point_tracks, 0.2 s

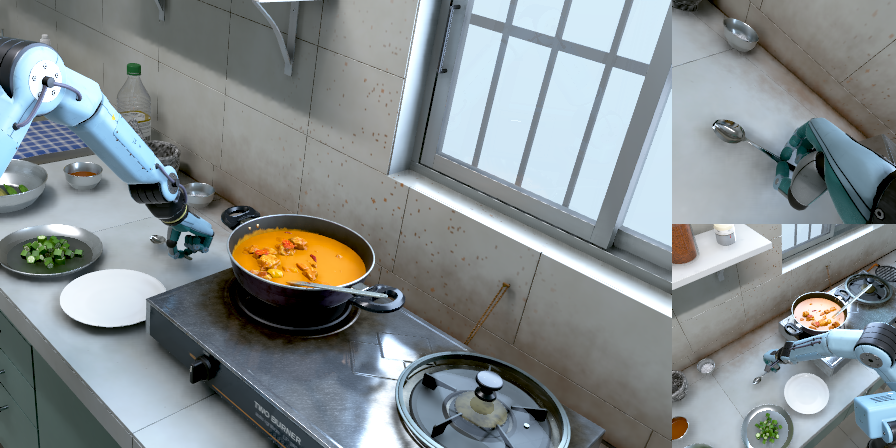R -326 73 1539, -20 88 44, 64 -23 73, 0, tips 18 36 106, 19 53 107, 7 44 64, -10 41 57, -22 42 52. Camera 827, 13 -88 -45
0: (190.1, 207.7, 1.486)
1: (180.5, 258.0, 1.531)
2: (187.9, 255.6, 1.546)
3: (0.018, 0.036, 0.106)
4: (0.019, 0.053, 0.107)
5: (0.007, 0.044, 0.064)
6: (-0.010, 0.041, 0.057)
7: (-0.022, 0.042, 0.052)

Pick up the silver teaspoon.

0: (190.9, 200.7, 1.478)
1: (181.1, 251.5, 1.524)
2: (188.6, 249.1, 1.538)
3: (0.018, 0.039, 0.104)
4: (0.020, 0.050, 0.106)
6: (-0.011, 0.042, 0.057)
7: (-0.021, 0.042, 0.052)
